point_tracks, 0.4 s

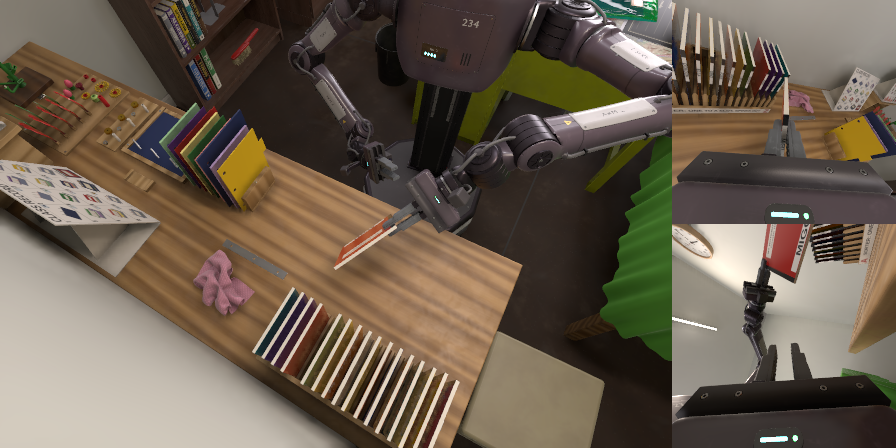R 158 -142 1023, 39 42 -82, 25 81 53, 20. L 110 6 739, -77 53 36, -58 -81 -5, 6. Base. Camera 950, -8 -43 -90
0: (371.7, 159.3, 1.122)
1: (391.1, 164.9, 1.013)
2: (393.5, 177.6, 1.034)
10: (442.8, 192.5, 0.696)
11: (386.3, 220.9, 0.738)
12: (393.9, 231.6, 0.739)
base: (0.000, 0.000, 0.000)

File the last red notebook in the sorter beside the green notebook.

0: (371.7, 159.3, 1.121)
1: (391.1, 164.8, 1.012)
2: (393.4, 177.5, 1.033)
10: (425.4, 184.2, 0.711)
11: (377.9, 225.3, 0.734)
12: (385.3, 232.5, 0.732)
